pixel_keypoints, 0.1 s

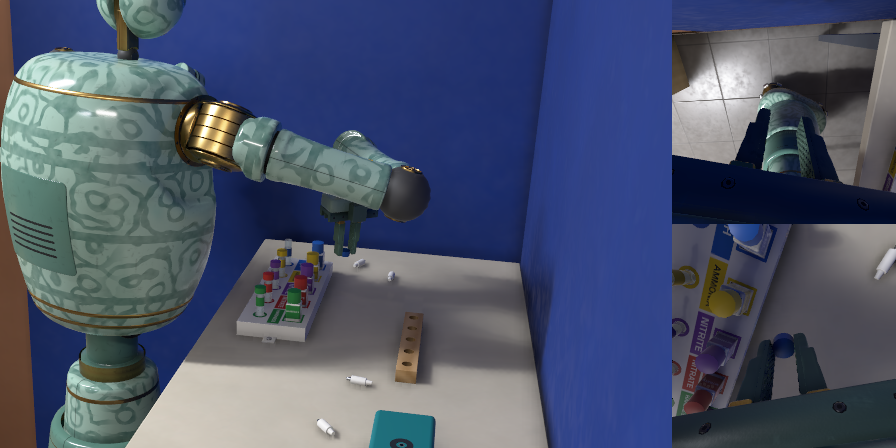R 19 50 1853, -9 92 39, 89 -10 44, 21. L -354 -121 2093, -6 95 31, 91 18 -38, 28. Base. Camera 731, 5 -95 -31

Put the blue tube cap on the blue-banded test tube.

R495442511483519518492518513 L349346500 B500500500
